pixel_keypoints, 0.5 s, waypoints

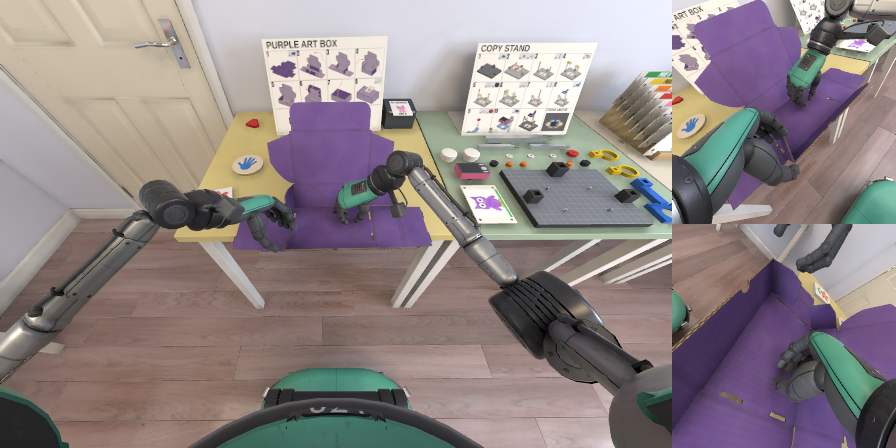R 42 -13 640, 2 52 85, -100 -2 3, 14, tips 15 32 124, 21 61 125, 4 61 126, -12 62 122, -27 64 110. L -119 24 505, 36 67 65, -38 74 -55, 49, tips 15 -15 125, 21 -79 125, 4 -79 125, -12 -80 122, -27 -81 110. Base. Head 0 45. Camera 1279, 0 -61 -79

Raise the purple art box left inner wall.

R515456520521496516506495517t501500500i501523503m500500499r500500500l500500500 L355459441387546441410504454t500500500i500500499m500499500r500500500 B501500500 E502500
